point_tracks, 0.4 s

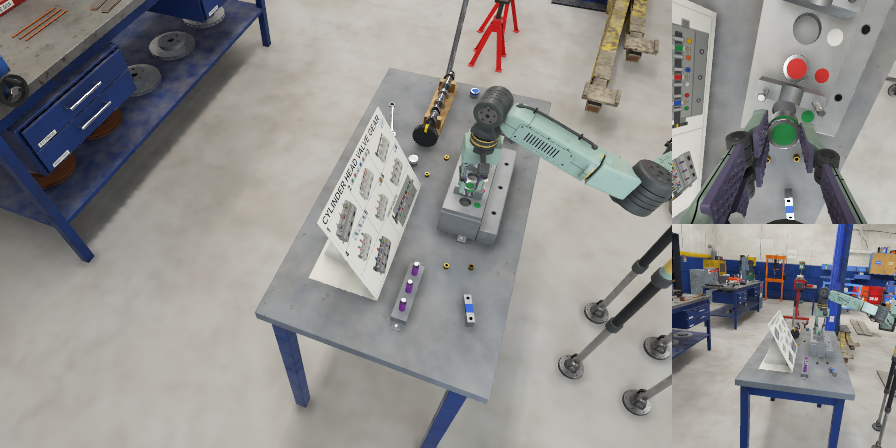R 348 -106 1234, 2 61 80, 99 9 -10, 29. Base. Camera 1107, -3 -60 -80
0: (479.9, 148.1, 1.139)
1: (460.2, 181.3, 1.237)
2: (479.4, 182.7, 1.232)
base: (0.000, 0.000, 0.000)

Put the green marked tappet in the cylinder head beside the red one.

0: (475.9, 162.3, 1.177)
1: (458.8, 193.5, 1.274)
2: (473.8, 194.7, 1.271)
